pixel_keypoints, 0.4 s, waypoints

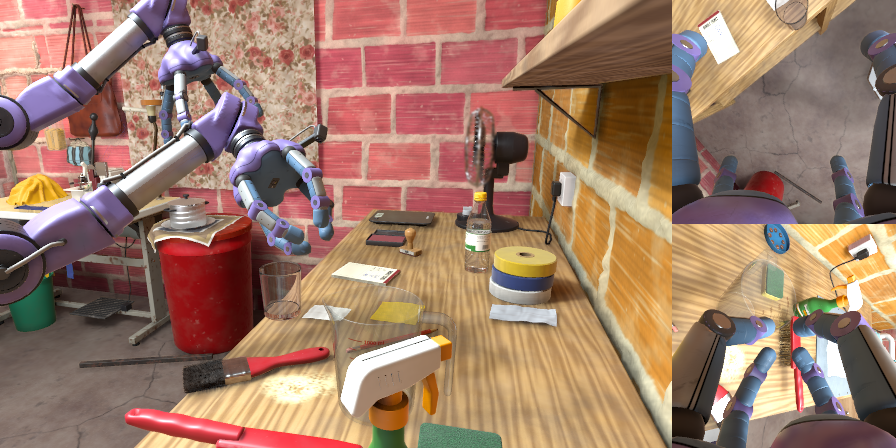R -39 11 673, 53 70 -48, -71 6 -70, 35, tips 0 -28 179, 27 0 179, 0 27 179, -27 0 179. L -270 -211 1003, 32 94 15, -18 21 -96, 195, tips 0 110 179, 110 0 179, 0 -110 179, -110 0 179. Camera 419, -2 -97 -25

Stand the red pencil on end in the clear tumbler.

R458450509506535579490551580t500500500i500500500m500500500r500500500
